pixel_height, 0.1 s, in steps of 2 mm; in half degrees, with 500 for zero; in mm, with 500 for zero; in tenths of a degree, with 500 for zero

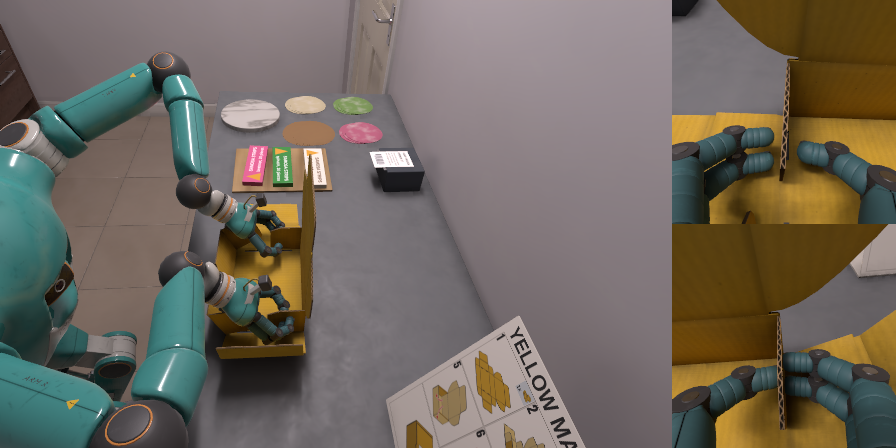R -39 696 436, 76 65 5, 6 0 -100, 0, tips 0 -9 128, 12 6 130, -12 5 131. L -76 710 661, 76 65 5, 7 0 -100, 18, tips 0 20 130, 12 -16 131, -12 -16 131. Base. Camera 1537, 5 69 72, 100 -8 0

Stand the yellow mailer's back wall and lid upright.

R288323417500500501501t500512493i500491496m500486489 L284243410500500499492t500496500i500505500m500505500 B500500500
